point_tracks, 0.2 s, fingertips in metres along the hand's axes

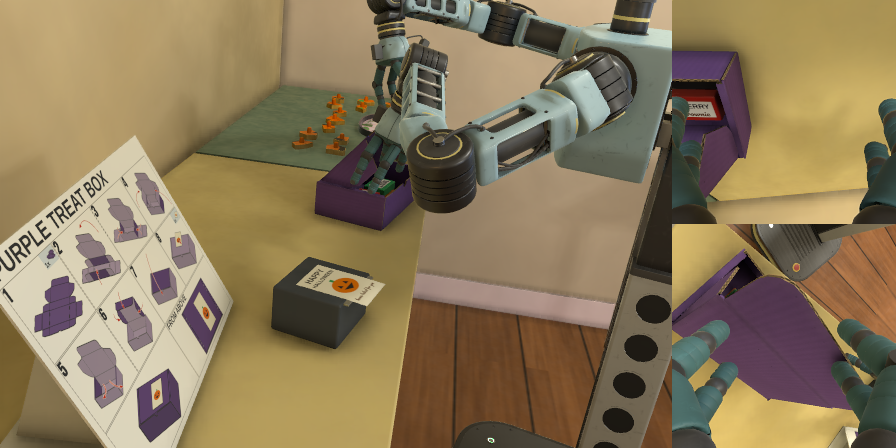R 140 -269 1445, 14 98 14, 47 6 -88, 77, tips 18 -47 131, 19 46 131, -19 46 131, -19 -46 131. L 80 -96 1263, -33 81 48, -42 33 -85, 112, tips 19 74 126, 19 -74 127, -19 -74 127, -19 73 127. Base. Camera 1406, 8 -91 -40
0: (392.0, 43.5, 1.428)
1: (387.4, 101.8, 1.488)
2: (412.0, 97.2, 1.402)
3 thumb: (0.018, -0.047, 0.131)
4 index: (0.019, 0.046, 0.131)
5 middle: (-0.019, 0.046, 0.131)
6 ring: (-0.019, -0.046, 0.131)
10: (401.0, 116.7, 1.205)
11: (364.1, 182.5, 1.208)
12: (389.3, 163.9, 1.319)
13 thumb: (0.019, 0.074, 0.126)
14 index: (0.019, -0.074, 0.127)
15 middle: (-0.019, -0.074, 0.127)
16 ring: (-0.019, 0.073, 0.127)
base: (0.000, 0.000, 0.000)

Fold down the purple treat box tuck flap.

0: (391.9, 43.6, 1.427)
1: (387.2, 101.9, 1.488)
2: (412.0, 97.3, 1.402)
4 index: (0.019, 0.047, 0.131)
5 middle: (-0.019, 0.047, 0.131)
10: (353.7, 109.3, 1.195)
11: (321.2, 177.9, 1.195)
12: (350.2, 159.5, 1.306)
16 ring: (-0.019, 0.074, 0.127)
